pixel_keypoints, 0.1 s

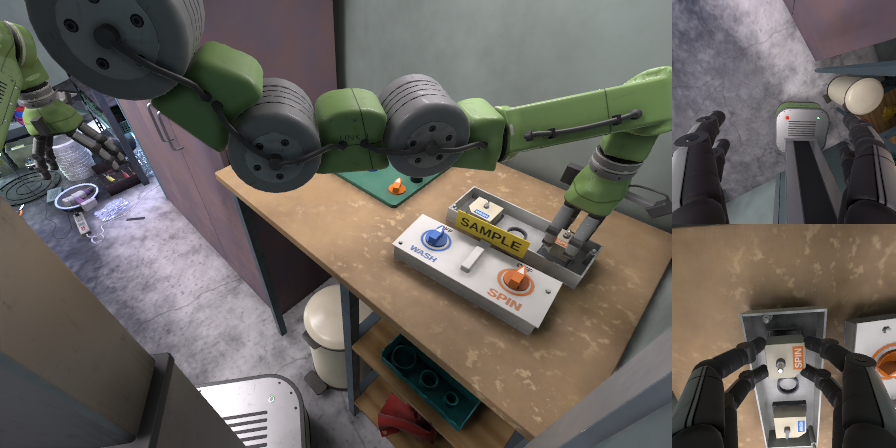R 415 26 619, 5 72 70, -75 49 -45, 40, tips 18 -26 146, 18 29 146, -18 26 146, -18 -25 146. L -565 -130 774, 5 72 69, 99 -13 6, 126, tips 18 74 147, 18 -74 147, -18 -74 147, -18 74 147. Base. Camera 524, -5 -72 -70

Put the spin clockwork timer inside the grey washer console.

R759447511732515504721534515t500523492i500466487m500470488r500530488 L215338500282407500215418500 B500500500
